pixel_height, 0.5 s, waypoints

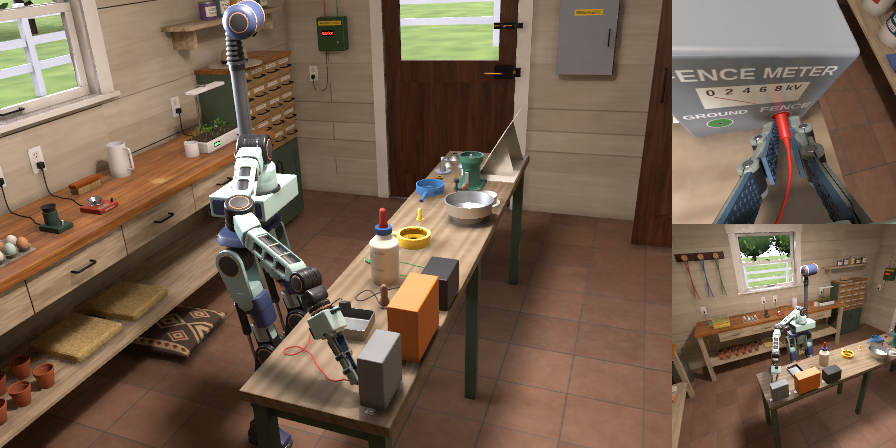R -24 1018 1338, 41 74 -54, -38 -40 -83, 15. Base. Camera 1078, -3 40 92, 100 7 0

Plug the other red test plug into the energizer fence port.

R351371066500500500513 B500500500
